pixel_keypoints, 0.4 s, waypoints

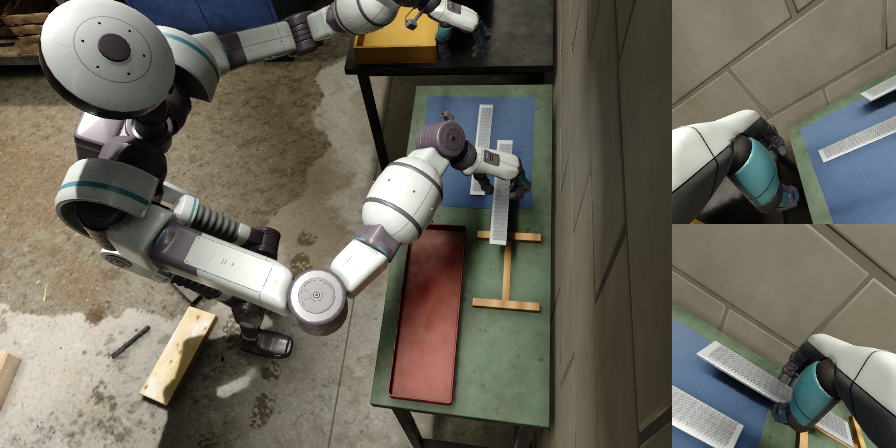R 402 -86 1470, 28 50 82, 94 3 -34, 32, tips 21 32 153, 30 84 154, 6 85 155. L 336 -460 1617, 21 49 84, -97 4 22, 54, tips 21 -21 153, 30 -95 155, 6 -95 154. Base. Camera 2190, -21 -49 -85

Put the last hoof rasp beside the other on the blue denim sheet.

R644322561639368555653368560t504534489i499479494m500487496 L622191500608245501639241499t500500500i500501500m500500500 B500500500
